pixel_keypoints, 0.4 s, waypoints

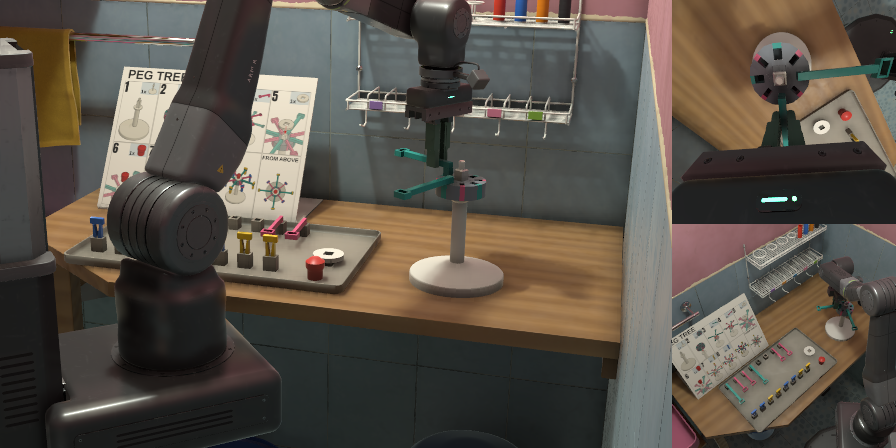R 166 -107 1651, -1 95 31, -75 20 -63, 9. Base. Camera 609, 1 -95 -31

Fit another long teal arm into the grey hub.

R602304502603410501595413504 B500500500
